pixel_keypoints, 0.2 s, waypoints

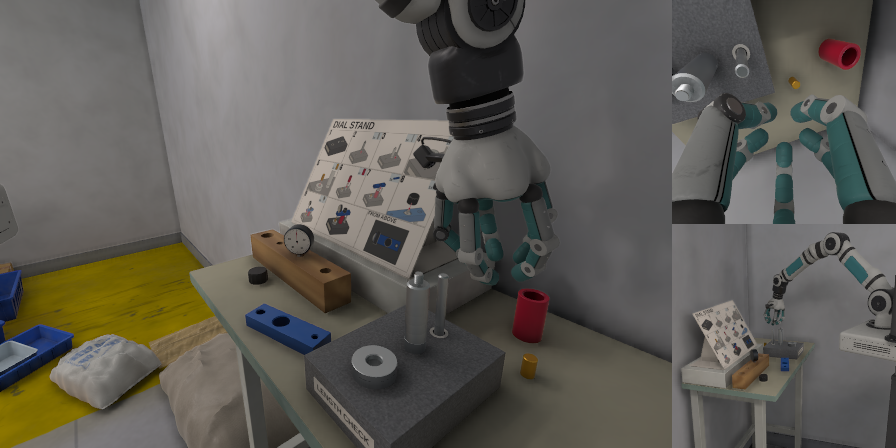R 185 42 385, 28 89 35, 84 -5 -54, 33, tips 0 -25 146, 23 -8 146, 15 20 146, -14 20 146, -24 -8 146. Camera 342, -2 -95 -32

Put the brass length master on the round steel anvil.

R683444553661584546716588550t500499500i501499500m501501500r499501501l498500501
